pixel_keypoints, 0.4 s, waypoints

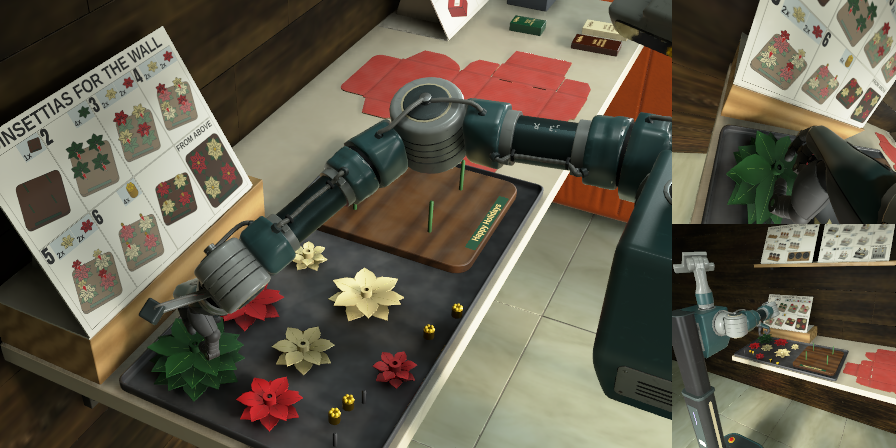R -193 169 1278, 0 80 60, -52 -51 68, 14, tips 18 26 107, 17 68 108, 6 43 74, -10 40 66, -21 39 60. Base. Camera 955, -1 -80 -60

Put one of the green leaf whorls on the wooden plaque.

R353582504367689503355665505t500500500i500499500m500500501r500501500l501500500 B500500500
